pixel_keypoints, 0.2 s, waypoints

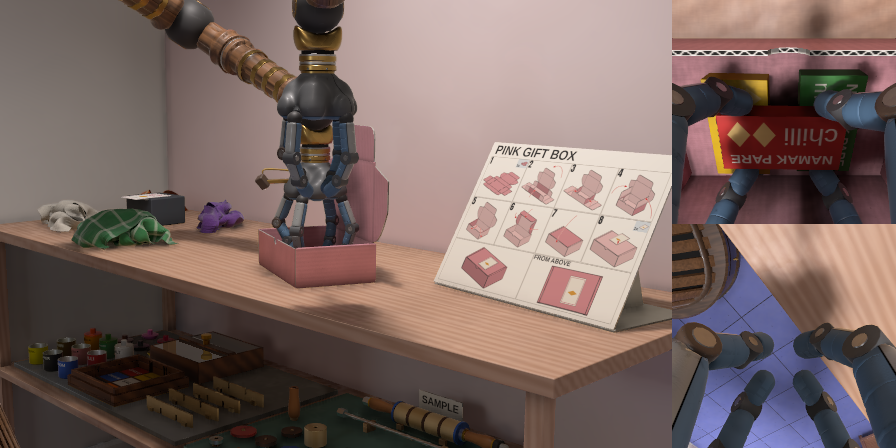R -30 -63 1486, -1 99 15, 80 10 -59, 32, tips 0 -26 179, 25 0 179, 0 26 178, -26 0 178. L -42 54 1830, -1 99 15, -91 -7 41, 77, tips 0 48 178, 50 1 178, -1 -49 178, -50 -1 178. Base. Camera 373, 0 -99 -15

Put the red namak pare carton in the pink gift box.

R481330500469439499492442501t500501500i500500500m500500500r500500500 L478450500456536501501543500t500502500i502500500m500498500r498500500 B500500500
